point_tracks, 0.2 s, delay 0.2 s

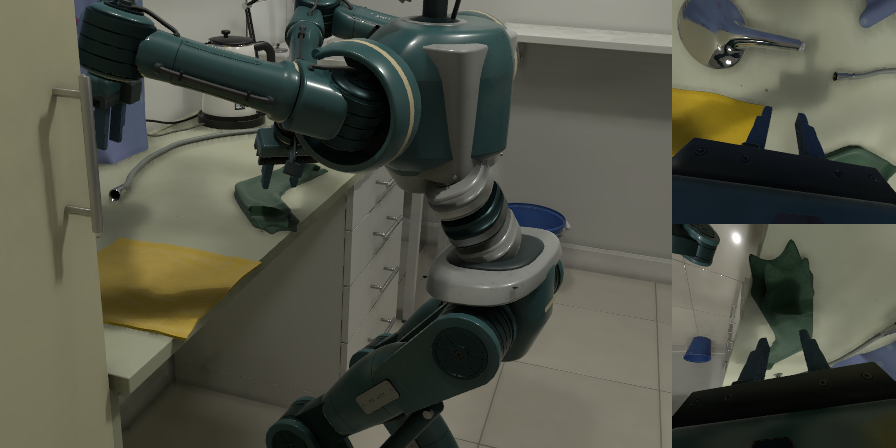R -104 -81 1461, -22 58 78, -95 7 -32, 43. L -386 -146 1344, -20 87 46, 32 -39 87, 34. Base. Camera 1299, 3 -93 -37
0: (290.3, 135.7, 1.367)
1: (295.1, 178.5, 1.471)
2: (262.2, 180.2, 1.451)
10: (112.4, 69.5, 1.289)
11: (116.4, 132.5, 1.368)
12: (98.5, 141.8, 1.321)
base: (0.000, 0.000, 0.000)

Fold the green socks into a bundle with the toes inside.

0: (285.4, 141.9, 1.338)
1: (290.1, 181.8, 1.446)
2: (256.9, 185.1, 1.424)
10: (88.6, 62.4, 1.278)
11: (97.3, 127.9, 1.354)
12: (73.3, 134.8, 1.311)
